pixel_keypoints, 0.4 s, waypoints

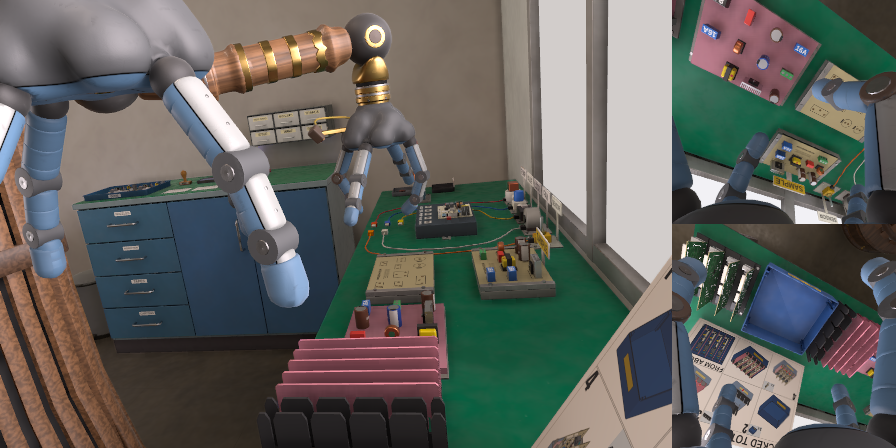R -123 27 317, 13 96 25, 48 -28 83, 195, tips 0 -110 179, 109 0 179, 0 109 179, -109 0 179. L 88 -34 885, 13 96 26, -89 0 45, 75, tips 0 54 179, 146 0 158, 0 -40 179, -146 0 158. Base. Camera 428, -13 -96 -25

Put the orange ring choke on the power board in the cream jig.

R265273500 L535413420531516423556522422t500479499m500520499r500500500 B500500500
